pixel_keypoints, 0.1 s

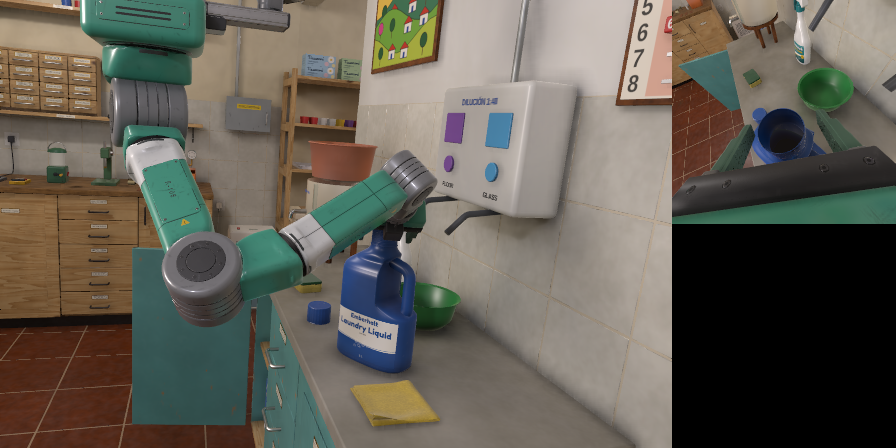R 99 22 1001, -7 41 91, 100 7 4, 86. Base. Camera 1311, 8 -98 -20

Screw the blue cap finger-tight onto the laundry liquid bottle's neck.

R559473495522510495575516495
